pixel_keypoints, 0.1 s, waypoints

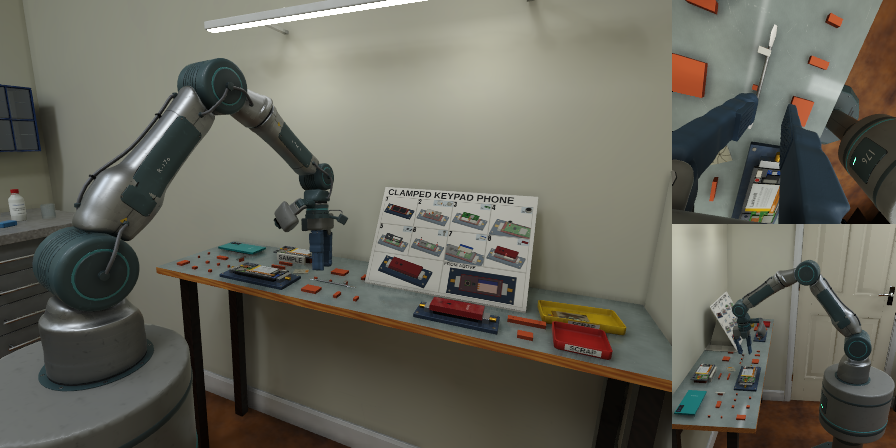R -48 118 1062, 3 100 3, -43 4 -90, 32. Base. Camera 405, 1 -98 -22

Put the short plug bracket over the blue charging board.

R506503496511565493504569492 B500501500
